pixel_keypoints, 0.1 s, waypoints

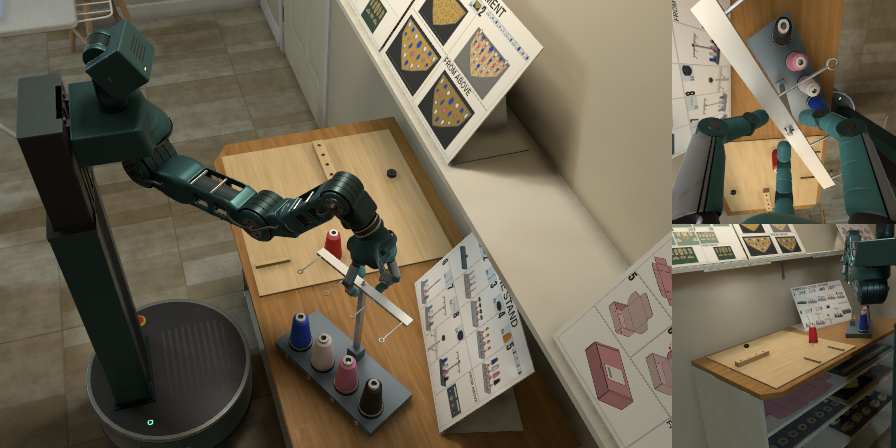R 62 124 1427, -8 71 70, -96 -25 14, 43, tips 0 -30 152, 25 15 152, -26 15 153. Base. Camera 1440, 4 -67 -74

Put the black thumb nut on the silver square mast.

R535525497544590497512577497t500500500i500500500m500500500 B500500500
